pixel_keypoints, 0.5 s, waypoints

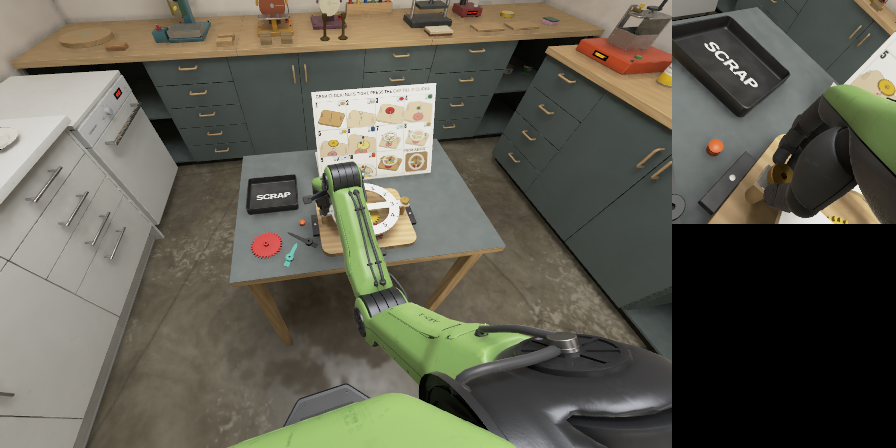R -39 -49 769, 0 61 79, -36 -74 57, 20, tips 16 29 124, 21 64 125, 4 64 126, -13 58 122. Base. Camera 669, 0 -61 -79

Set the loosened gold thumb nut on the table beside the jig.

R484422484488473491485465481t500510497i500495499m500496498r500500500 B500500500
